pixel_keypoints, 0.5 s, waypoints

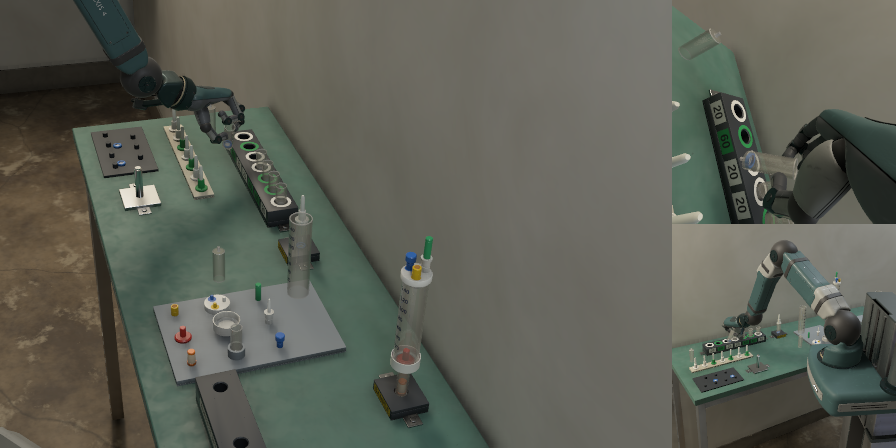R -203 -174 1829, 43 79 44, 63 -61 48, 8, tips 18 31 106, 18 62 108, 6 45 65. Base. Camera 980, 6 -83 -56

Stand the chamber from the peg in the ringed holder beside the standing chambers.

R387295526422369512426361514t500501499i501496498m500499500 B500500500
